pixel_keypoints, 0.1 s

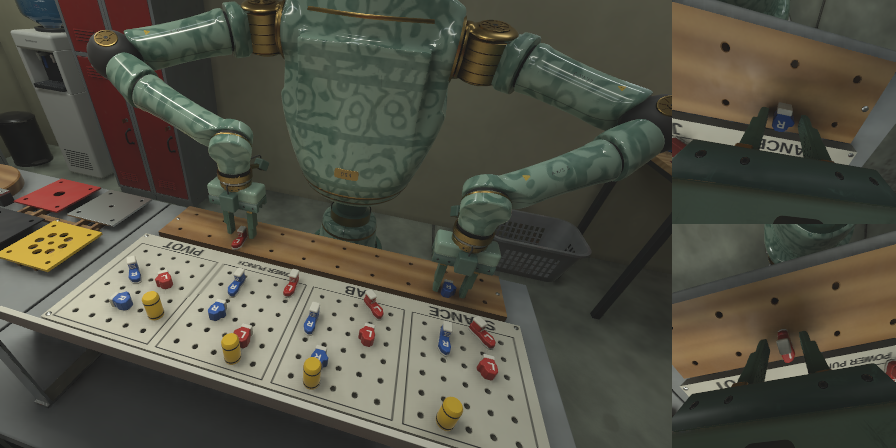R -216 14 749, -7 81 58, 96 20 -17, 42. L 233 130 666, -9 81 58, 96 22 -16, 42. Base. Camera 1326, 8 -81 -58

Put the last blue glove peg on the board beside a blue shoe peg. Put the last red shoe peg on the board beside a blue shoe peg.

R400439500401505495410509504 L631525499617595504607592494 B500500500
